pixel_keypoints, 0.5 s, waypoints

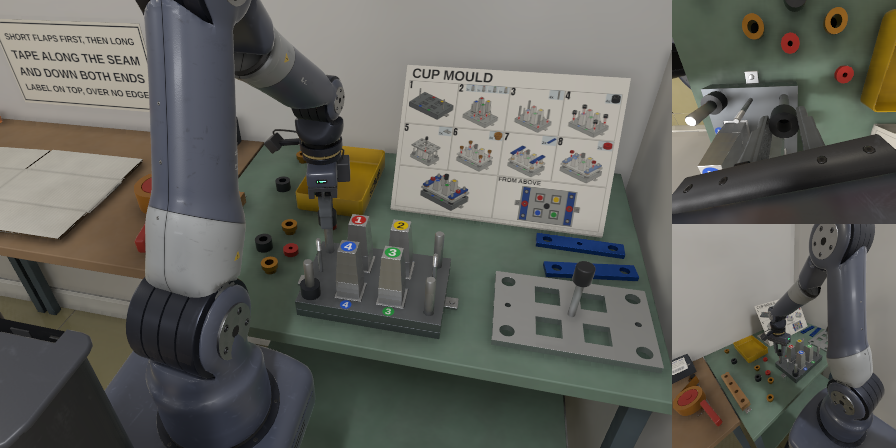R -16 -16 955, 6 80 60, 1 -60 80, 33. Base. Camera 681, -5 -79 -61

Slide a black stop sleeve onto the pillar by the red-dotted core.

R486411511491501524490491496
